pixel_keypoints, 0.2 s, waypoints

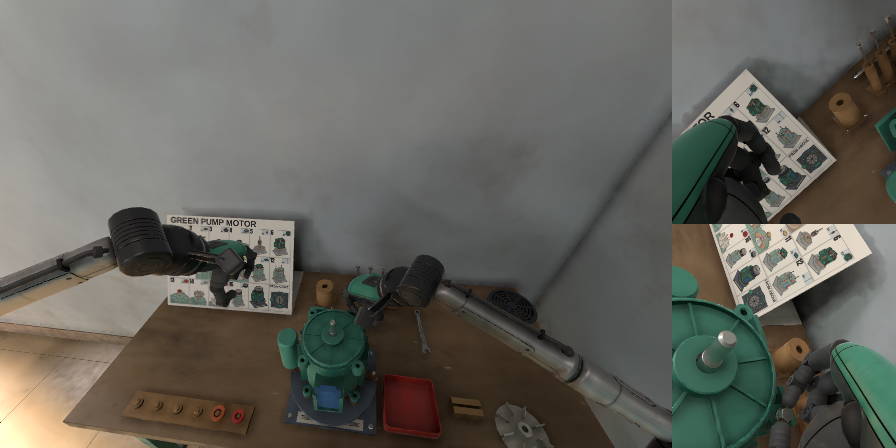R 55 207 550, 0 82 57, -62 -44 65, 5, tips 19 33 106, 19 61 108, 7 45 71, -10 41 63, -21 40 57. L -186 124 480, 1 82 57, -26 55 -79, 21, tips 17 -22 106, 17 -72 107, 7 -43 74, -10 -40 66, -21 -39 60. Base. Camera 692, 0 -82 -57

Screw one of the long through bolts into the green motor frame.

R527581500526641504521632497t490501500i509497500m500500500r500500499l500500500 L388522501397608495411580505i500500500m500499499r500500499l501500499 B500500500
